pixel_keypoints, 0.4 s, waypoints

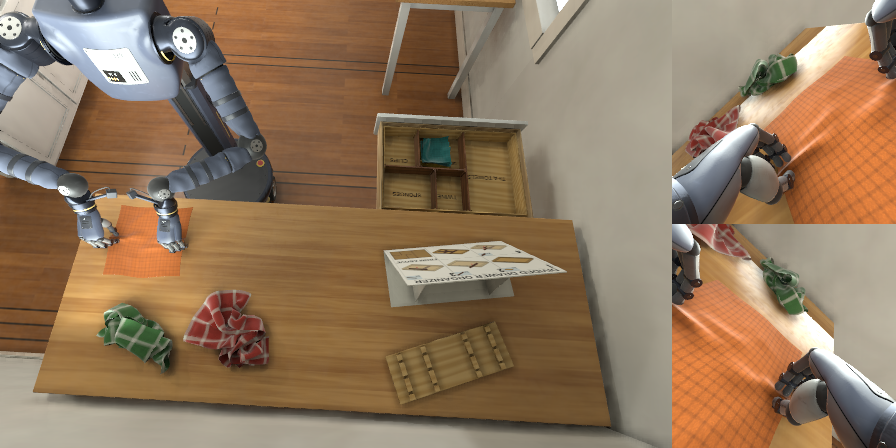R -769 47 1068, -1 33 94, 5 94 -33, 8, tips 15 33 125, 21 56 126, 4 55 126, -12 60 121, -27 59 110. L -553 55 1071, -1 32 95, 13 -94 32, 13, tips 16 -36 122, 21 -63 124, 4 -64 124, -13 -62 122, -28 -64 110. Base. Camera 1202, 1 -30 -95

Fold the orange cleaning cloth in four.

R254503502280516501280523504t501509499i500491499m500491499r500493500l500490500 L323506502343517500341527503t500498500i500502500m500502500r500502500l500501500 B500500500
